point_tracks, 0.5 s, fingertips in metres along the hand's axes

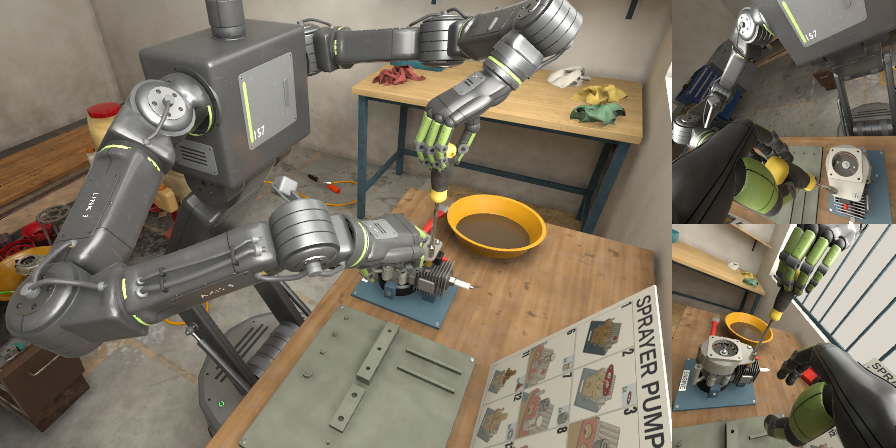R 80 60 641, 18 57 80, 84 -52 18, 46, tips 15 16 124, 24 78 125, 7 77 125, -10 41 66, -21 39 60. L 172 -106 679, 1 81 59, 99 -8 9, 23, tips 15 -29 123, 22 -65 125, 3 -69 126, -13 -60 122, -27 -62 109. Base. Camera 1476, -2 -80 -60
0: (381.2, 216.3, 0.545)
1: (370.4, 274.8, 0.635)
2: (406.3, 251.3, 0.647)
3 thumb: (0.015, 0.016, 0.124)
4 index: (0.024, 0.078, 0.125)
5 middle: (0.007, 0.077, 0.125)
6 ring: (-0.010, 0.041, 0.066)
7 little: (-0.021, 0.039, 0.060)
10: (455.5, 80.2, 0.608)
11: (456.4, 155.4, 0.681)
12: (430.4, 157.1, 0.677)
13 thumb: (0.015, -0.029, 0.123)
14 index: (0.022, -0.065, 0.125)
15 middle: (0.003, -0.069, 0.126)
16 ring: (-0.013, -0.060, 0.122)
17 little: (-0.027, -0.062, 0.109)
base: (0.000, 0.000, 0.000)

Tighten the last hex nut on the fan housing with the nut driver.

0: (381.3, 215.9, 0.546)
1: (370.6, 274.4, 0.636)
2: (406.3, 251.0, 0.648)
5 middle: (0.007, 0.078, 0.125)
6 ring: (-0.010, 0.041, 0.065)
10: (455.6, 79.5, 0.608)
11: (452.9, 155.8, 0.678)
12: (435.1, 155.3, 0.680)
13 thumb: (0.019, -0.063, 0.109)
14 index: (0.020, -0.044, 0.117)
15 middle: (0.004, -0.053, 0.120)
